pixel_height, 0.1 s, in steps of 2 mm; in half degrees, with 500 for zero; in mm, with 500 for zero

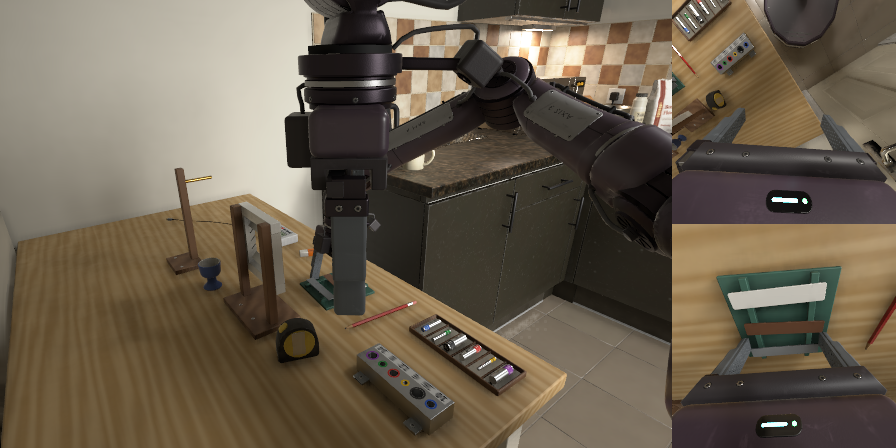R -28 453 762, -21 97 -14, 54 0 -84, 99. L 10 146 287, 0 100 0, -5 0 -100, 110. Camera 1275, -1 38 93, 100 2 0

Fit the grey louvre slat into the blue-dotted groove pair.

R324273423500500501496 L350255564500500500500
